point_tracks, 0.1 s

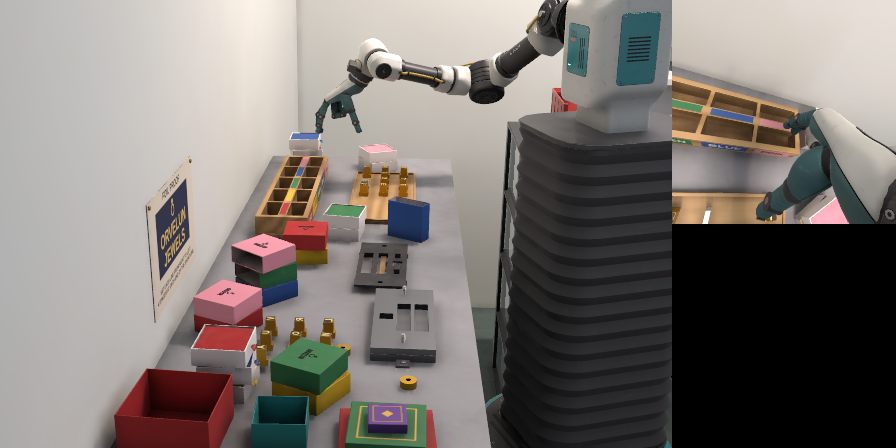R 8 -261 2452, 4 98 18, -90 -5 43, 96, tips 15 -12 123, 23 106 124, 6 107 125, -10 40 66, -21 39 60. Base. Camera 738, 0 -94 -34
0: (336.2, 83.5, 2.430)
1: (357.0, 127.8, 2.427)
2: (318.9, 127.8, 2.477)
3: (0.015, -0.012, 0.123)
4: (0.023, 0.106, 0.124)
5: (0.006, 0.107, 0.125)
6: (-0.010, 0.040, 0.066)
7: (-0.021, 0.039, 0.060)
base: (0.000, 0.000, 0.000)

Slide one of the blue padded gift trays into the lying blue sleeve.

0: (335.2, 81.4, 2.467)
1: (347.5, 127.0, 2.450)
2: (316.3, 123.0, 2.524)
3: (0.015, -0.013, 0.123)
